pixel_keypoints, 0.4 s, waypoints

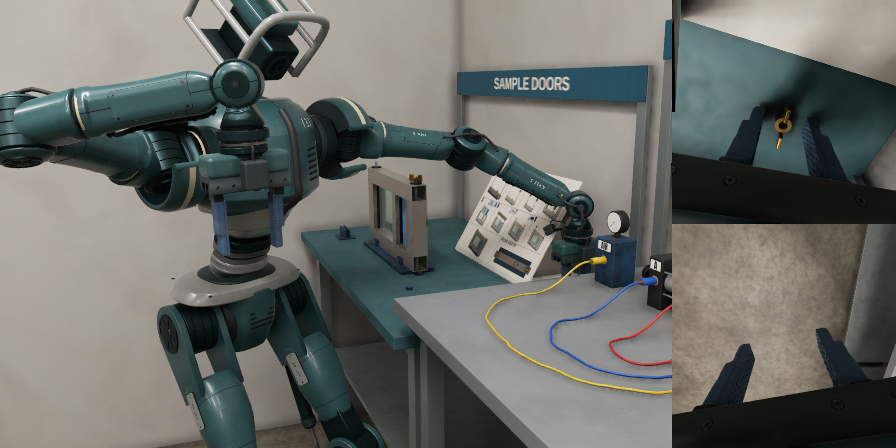R -115 24 870, 4 97 23, 89 -14 44, 64. L 585 157 1576, 4 97 22, 95 -10 28, 40. Base. Camera 546, -4 -97 -22

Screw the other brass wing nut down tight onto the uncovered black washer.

R408393500385532500443518500 L738523500742593497732596503 B500500501
